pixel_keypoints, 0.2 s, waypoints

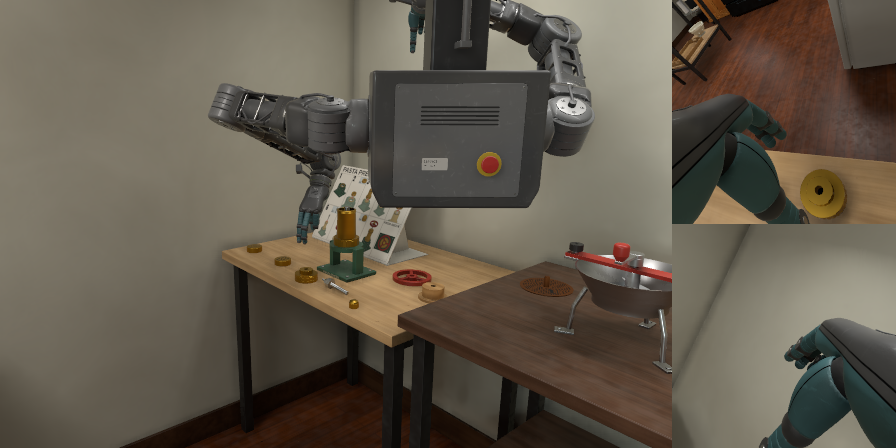R 229 -536 1557, 0 70 72, 20 -70 68, 96, tips 15 -12 123, 21 106 124, 4 106 125, -13 107 122. L -82 24 1576, -5 93 36, 26 -34 90, 93, tips 15 7 125, 23 -101 125, 7 -100 126, -10 -40 66. Base. Camera 564, 0 -97 -25

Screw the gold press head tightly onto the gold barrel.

R582162500575238500579210500t500500500i500500500r500500500 L470465509473516502467532505t500500500i500501500m500500500r500500500 B500500500
